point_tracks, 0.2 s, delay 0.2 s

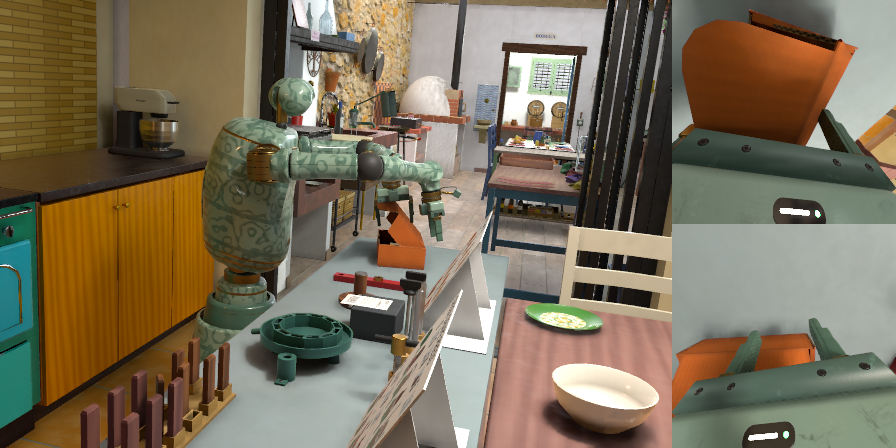R 338 38 2222, 14 97 19, 11 18 -98, 67. L 208 -10 2318, 11 98 19, 99 -10 -5, 103. Base. Camera 1372, 7 -98 -21
0: (431.3, 199.5, 2.199)
1: (432.1, 231.9, 2.264)
2: (438.9, 236.9, 2.179)
10: (391.2, 186.3, 2.294)
11: (411.8, 218.3, 2.314)
12: (376.8, 221.8, 2.321)
base: (0.000, 0.000, 0.000)

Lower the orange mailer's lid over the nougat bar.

0: (431.5, 199.7, 2.199)
1: (432.5, 232.3, 2.262)
2: (438.8, 237.0, 2.182)
10: (391.8, 187.0, 2.296)
11: (411.4, 219.4, 2.316)
12: (376.9, 222.1, 2.322)
